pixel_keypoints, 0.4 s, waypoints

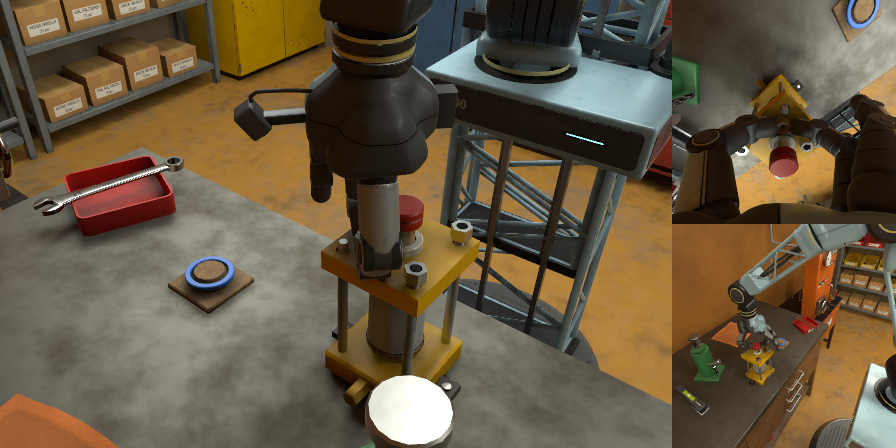R 26 19 557, 0 77 63, -12 -63 77, 11, tips 0 -19 157, 30 95 176, 0 15 159, -30 95 176. Base. Camera 1398, 0 -81 -58

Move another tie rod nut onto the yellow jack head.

R533359501530551498525512504t500499500i500500500m500500499r500500500 B500500500
